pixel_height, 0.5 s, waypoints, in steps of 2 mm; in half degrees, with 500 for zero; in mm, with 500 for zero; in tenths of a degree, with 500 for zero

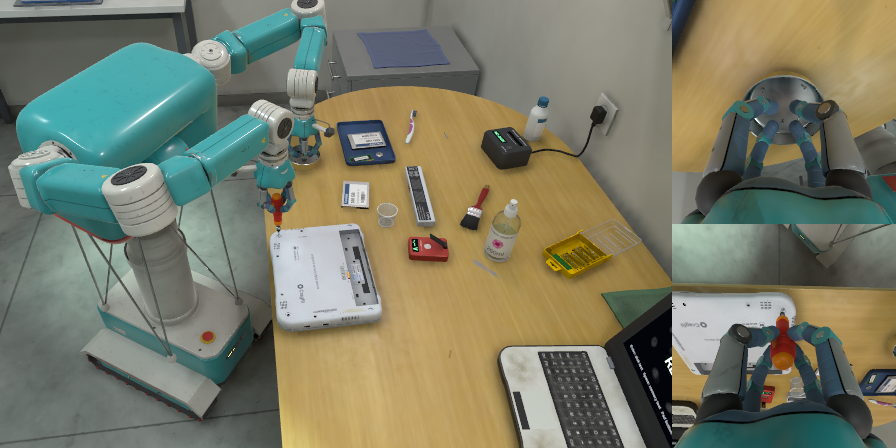R -106 792 878, 1 100 2, 58 -2 82, 17, tips 0 -16 122, 14 0 122, 0 14 122, -16 0 122. L -64 899 1208, 0 100 0, 16 0 -99, 22, tips 0 18 123, 18 0 123, 0 -18 123, -18 0 123. Base. Camera 1674, 2 69 72, 100 -3 0

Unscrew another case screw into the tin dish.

R277204440500627500485t500530477i461507464m504460462r540507465 L302152388500500500501t500501500i500500500m500500500r500500500 B500500500
